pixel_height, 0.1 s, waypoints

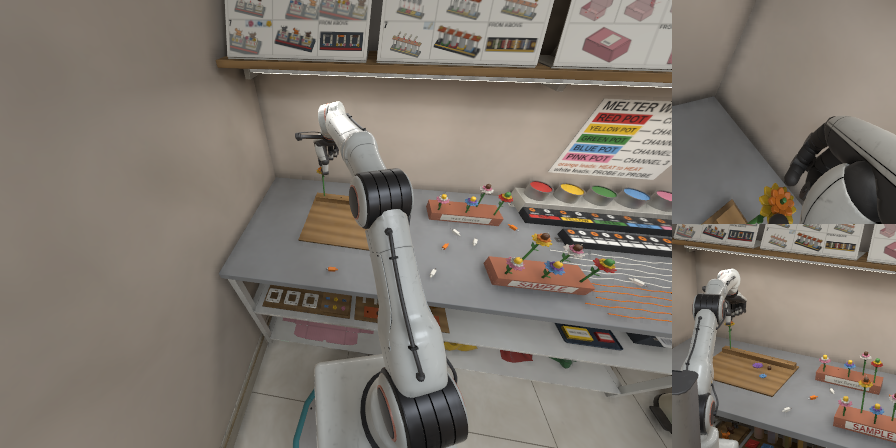R -57 520 852, 0 100 -1, -20 1 98, 22, tips 24 36 155, 24 97 157, 9 62 105, -14 57 92, -31 56 84. Base. Camera 688, 0 71 71, 100 0 0

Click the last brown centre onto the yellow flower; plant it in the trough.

R322163193501500499501t500500500i500500500m500500500r500500502l500499501 B500500500
